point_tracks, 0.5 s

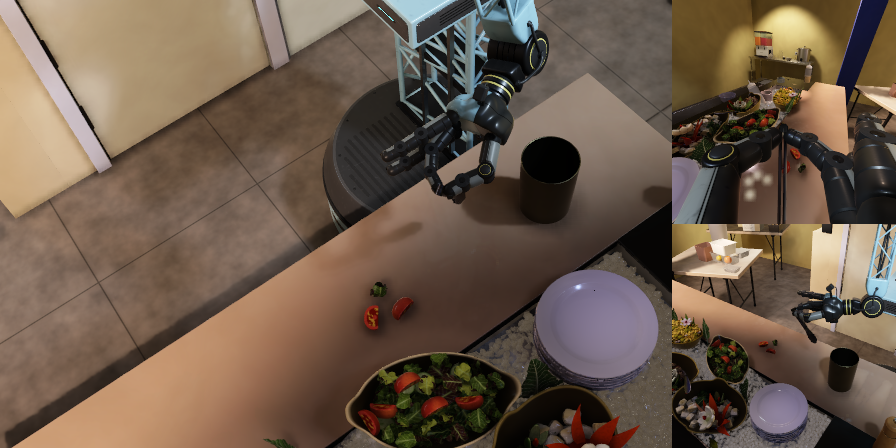R 184 -69 1478, -49 85 -20, -85 -40 35, 1, tips 0 -15 174, 30 103 174, 0 9 177, -30 103 174. Camera 1506, -12 -51 -85
0: (476.2, 123.6, 1.502)
1: (449.2, 184.6, 1.474)
2: (438.3, 179.9, 1.481)
3: (0.000, -0.015, 0.174)
4: (0.030, 0.103, 0.174)
5: (0.000, 0.009, 0.177)
6: (-0.030, 0.103, 0.174)

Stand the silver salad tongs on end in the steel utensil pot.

0: (531.1, 76.6, 1.495)
1: (522.2, 130.4, 1.432)
2: (510.1, 128.1, 1.437)
3: (0.000, 0.011, 0.160)
4: (0.030, 0.108, 0.170)
5: (0.000, -0.031, 0.150)
6: (-0.030, 0.108, 0.170)
